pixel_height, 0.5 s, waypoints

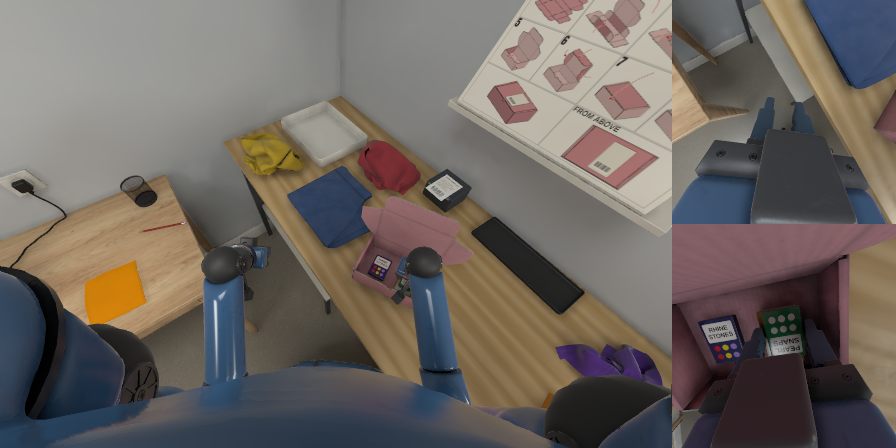R 228 763 307, 13 97 22, 87 0 -49, 58. L -212 665 350, 5 82 57, 100 0 -9, 28. Base. Camera 799, 0 83 55, 100 0 0

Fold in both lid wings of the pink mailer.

R419265129501495499500 L255233223501506502500 B500500500
